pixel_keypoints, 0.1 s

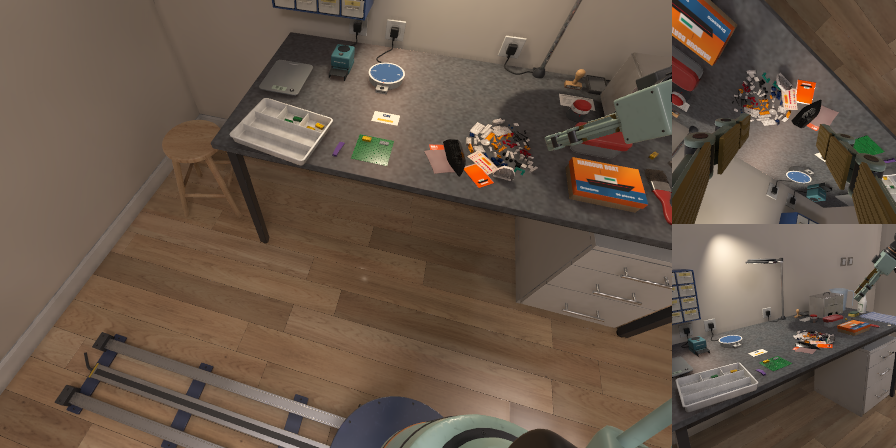R 538 -201 735, -4 -4 100, -94 33 -3, 93. Camera 824, 0 -55 -83

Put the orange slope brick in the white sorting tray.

R769329556736347548711367545
